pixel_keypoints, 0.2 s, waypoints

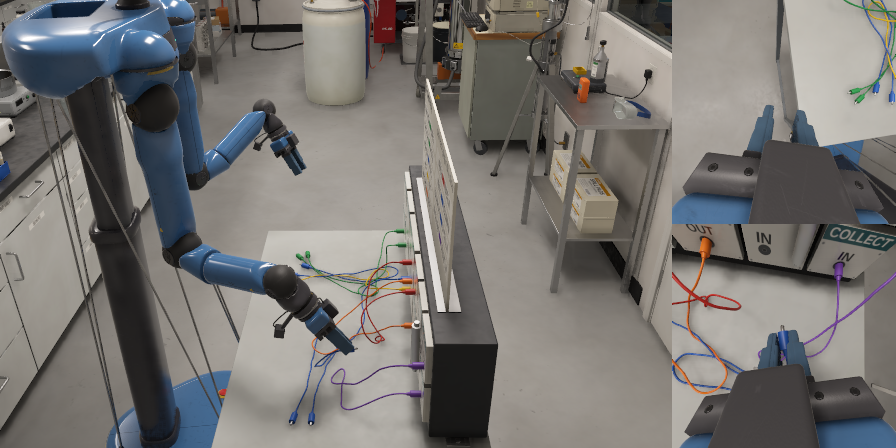R 22 281 1494, 65 69 32, 19 26 -95, 13. L -122 -184 2160, 49 82 28, -33 48 -81, 28. Base. Camera 1094, -3 -87 -49

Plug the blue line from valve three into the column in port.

R493641501527693486527698494 L444370500 B500500500
